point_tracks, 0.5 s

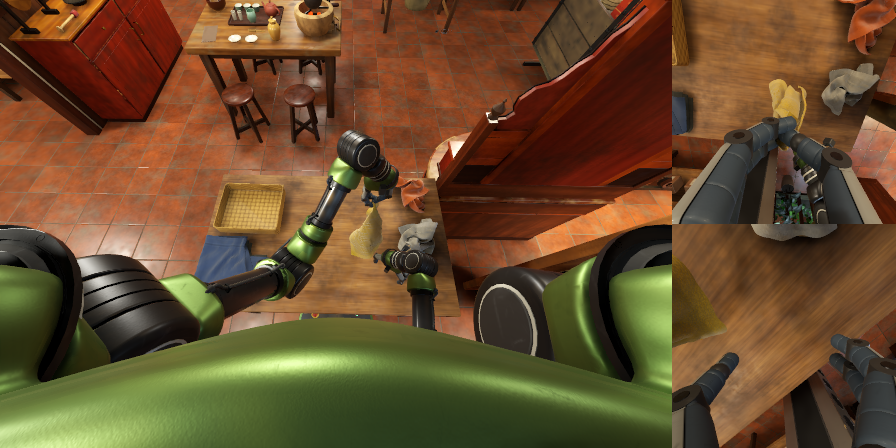R 204 180 876, 5 45 89, 76 56 -33, 100, tips 0 -59 145, 12 58 147, -12 58 147. L 119 -73 700, 0 40 92, 100 0 0, 0, tips 0 1 144, 12 4 144, -12 -7 148. Base. Head 0 66. Camera 1811, 0 -41 -91
0: (392.7, 259.7, 0.769)
1: (374.6, 259.6, 0.896)
2: (400.5, 278.8, 0.857)
3: (0.000, -0.059, 0.145)
4: (0.012, 0.058, 0.147)
5: (-0.012, 0.058, 0.147)
10: (380.3, 177.0, 0.590)
11: (376.4, 199.6, 0.700)
12: (370.0, 199.6, 0.700)
13: (0.000, 0.001, 0.144)
14: (0.012, 0.004, 0.144)
15: (-0.012, -0.007, 0.148)
base: (0.000, 0.000, 0.000)
head: (0.000, 1.149)

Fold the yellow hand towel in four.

0: (392.7, 259.8, 0.769)
1: (374.7, 259.6, 0.896)
2: (400.5, 278.8, 0.857)
4: (0.012, 0.059, 0.147)
5: (-0.012, 0.059, 0.147)
10: (380.3, 176.9, 0.590)
11: (376.5, 199.6, 0.700)
12: (370.0, 199.6, 0.700)
13: (0.000, -0.029, 0.122)
14: (0.012, 0.023, 0.130)
15: (-0.012, 0.024, 0.130)
head: (0.002, 1.149)
